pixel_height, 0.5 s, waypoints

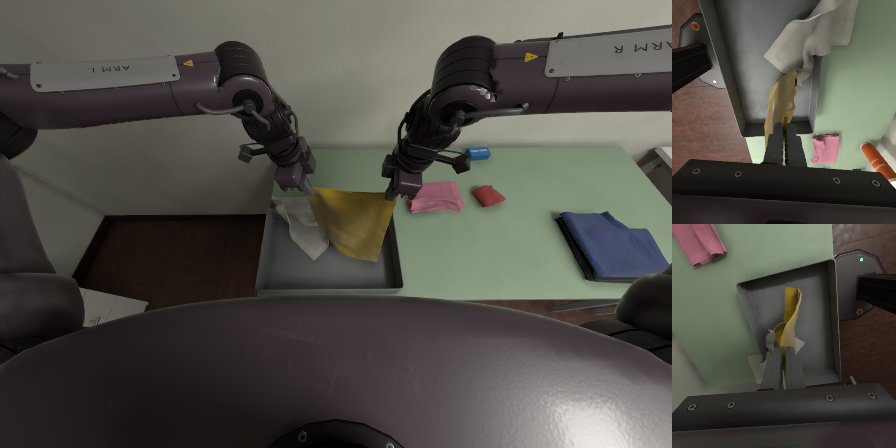R 131 442 314, -10 99 7, -13 6 -99, 4. L -68 460 342, 24 97 2, 12 -5 99, 3. Base. Head 0 62. Camera 851, 0 88 47, 100 0 0

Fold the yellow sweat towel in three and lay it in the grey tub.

R394213375502501500502 L313206359502502502497 B500500500
